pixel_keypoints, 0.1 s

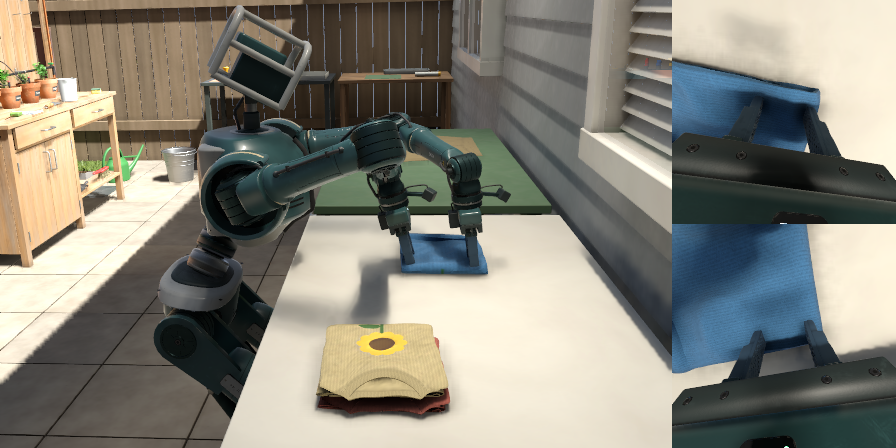R 170 71 1617, 29 92 27, -9 30 -95, 50. L 313 75 1605, 14 95 28, -9 29 -95, 51. Base. Camera 1387, -3 -95 -30

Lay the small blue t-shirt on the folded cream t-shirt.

R558474501 L630474501636556503633542499 B500500500
